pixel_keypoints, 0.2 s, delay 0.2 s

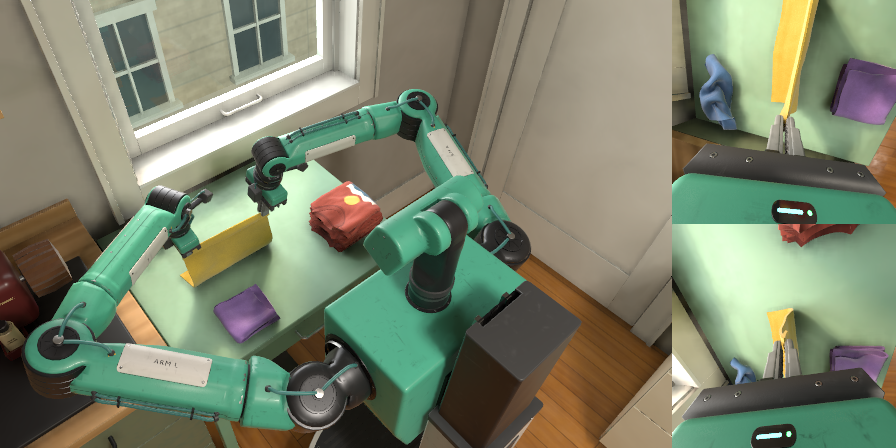R -188 -38 1370, -19 55 81, 63 70 -33, 5. L -363 63 1275, -8 48 87, 62 71 -33, 4. Base. Camera 1912, 1 -67 -74

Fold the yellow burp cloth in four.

R448478506437507508445521508 L359550506366582509363573506 B500500500
